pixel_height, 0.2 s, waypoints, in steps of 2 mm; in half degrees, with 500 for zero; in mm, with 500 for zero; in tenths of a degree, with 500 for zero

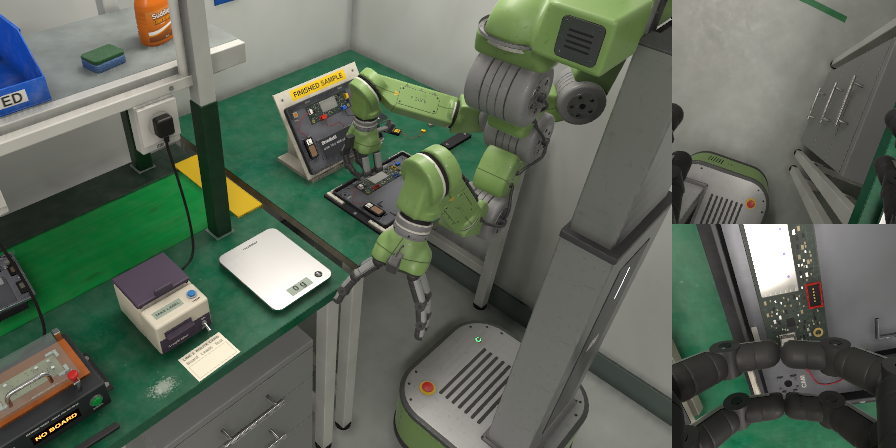R 90 927 1271, -3 100 3, 56 4 -83, 0, tips 18 -9 129, 18 6 128, -18 7 128, -18 -7 128. L 101 779 679, -24 93 -29, -90 -11 42, 126, tips 18 74 147, 18 -74 147, -18 -74 147, -18 74 147. Base. Camera 1746, 2 65 76, 100 -3 0

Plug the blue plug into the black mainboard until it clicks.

R365168410503528506527t500488502i500516502m500513502r500487502 L380309483500501500500 B500500500
